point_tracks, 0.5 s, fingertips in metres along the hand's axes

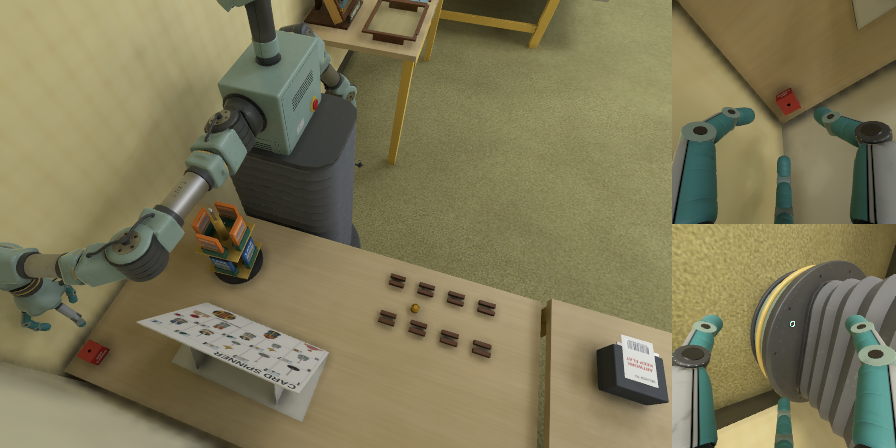R 29 -202 1799, -3 88 47, -68 33 -66, 142, tips 0 -82 147, 71 41 147, -71 41 147. L -686 233 893, -4 63 77, 92 32 -22, 76, tips 0 46 147, 39 -23 147, -40 -23 147. Base. Camera 1820, -1 -53 -85
0: (341.7, 161.1, 1.742)
1: (351.0, 179.7, 1.852)
2: (329.9, 187.8, 1.745)
3 thumb: (0.000, -0.082, 0.147)
4 index: (0.071, 0.041, 0.147)
5 middle: (-0.071, 0.041, 0.147)
10: (35.8, 291.8, 0.800)
11: (79.6, 321.7, 0.882)
12: (51.0, 307.7, 0.903)
13 thumb: (0.000, 0.046, 0.147)
14 index: (0.039, -0.023, 0.147)
15 middle: (-0.040, -0.023, 0.147)
base: (0.000, 0.000, 0.000)

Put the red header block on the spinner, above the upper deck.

10: (50.4, 325.5, 0.865)
11: (89.6, 350.6, 0.947)
12: (62.5, 336.9, 0.967)
